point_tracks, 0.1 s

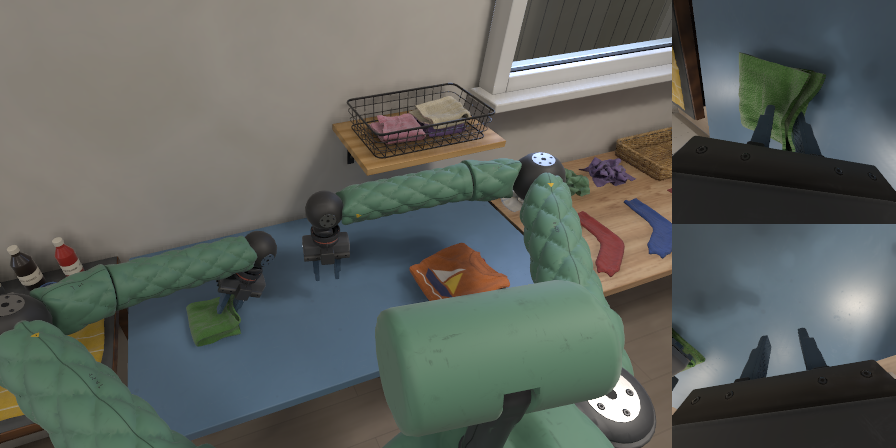R -23 129 1125, 2 77 63, 99 -9 8, 39. L -283 222 1144, -47 78 42, 83 21 52, 27. Base. Camera 1714, -1 -77 -64
0: (324.7, 238.1, 1.049)
1: (314.6, 274.4, 1.123)
2: (337.5, 272.2, 1.128)
10: (243.8, 274.6, 1.093)
11: (234.8, 309.0, 1.156)
12: (217.7, 307.0, 1.132)
base: (0.000, 0.000, 0.000)

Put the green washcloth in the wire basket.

0: (324.5, 238.2, 1.049)
1: (314.5, 274.4, 1.123)
2: (337.4, 272.2, 1.128)
10: (245.0, 273.2, 1.092)
11: (238.4, 307.5, 1.157)
12: (221.1, 306.2, 1.134)
